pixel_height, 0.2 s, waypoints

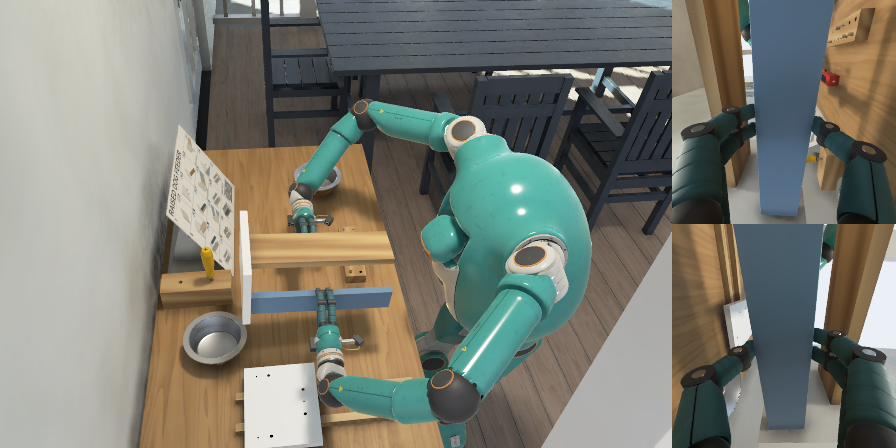R -36 1082 1046, 12 1 -99, 11 -99 0, 53, tips 0 -36 145, 12 34 146, -12 34 147. L 5 1085 880, -14 -3 99, -9 100 2, 53, tips 0 35 145, 12 -35 146, -12 -35 146. Base. Camera 1283, 2 68 73, 100 -4 0

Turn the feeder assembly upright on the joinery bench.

R311250202505501473486t500541483i500467490m500467490 L325299207505501473485t500459483i500532490m500532490 B500500500
